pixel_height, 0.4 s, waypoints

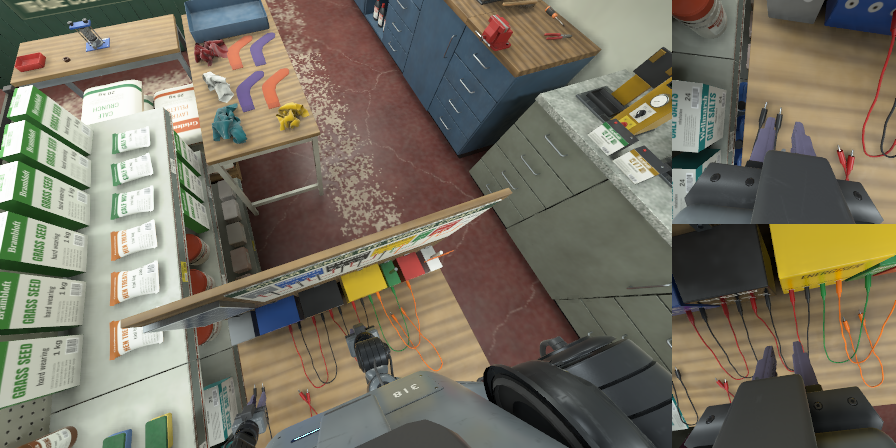R 74 844 -66, -7 98 18, 94 1 34, 26. L -277 974 -294, -9 93 35, 97 0 26, 26. Base. Camera 1060, 0 93 36, 100 0 0

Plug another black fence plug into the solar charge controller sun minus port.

R358331218500500499500 L263393016500500500500 B500500500
